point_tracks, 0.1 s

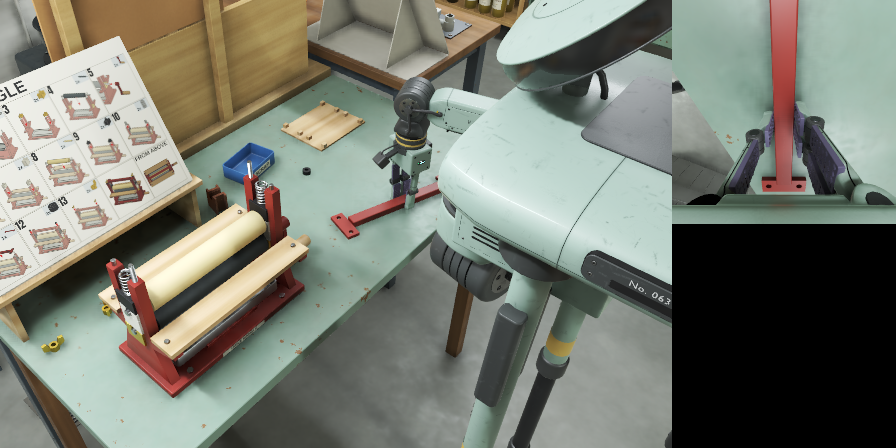R 152 -60 1416, 0 74 67, -50 -58 64, 24. Base. Camera 928, 0 -74 -67
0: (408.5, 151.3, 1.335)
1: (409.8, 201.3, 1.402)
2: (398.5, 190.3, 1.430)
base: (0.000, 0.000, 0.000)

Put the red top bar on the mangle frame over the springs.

0: (408.9, 147.3, 1.328)
1: (407.1, 194.8, 1.402)
2: (401.8, 189.7, 1.415)
